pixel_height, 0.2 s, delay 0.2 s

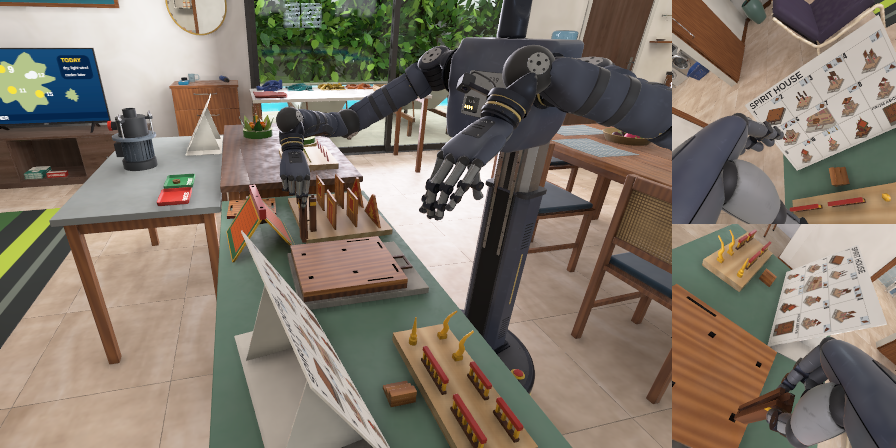R -86 419 979, 0 100 0, 21 0 -98, 6, tips 15 31 124, 16 59 125, 6 45 63, -11 43 56, -22 42 51. L 195 250 595, 0 100 0, 85 0 52, 96, tips 15 12 123, 21 -106 124, 4 -106 125, -13 -107 122, -28 -104 102. Base. Camera 632, 0 44 90, 100 -1 0

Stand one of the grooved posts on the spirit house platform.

R302210188500497500494t503517495i503485495m500499501r500500500l500500500 L453199382 B500500500
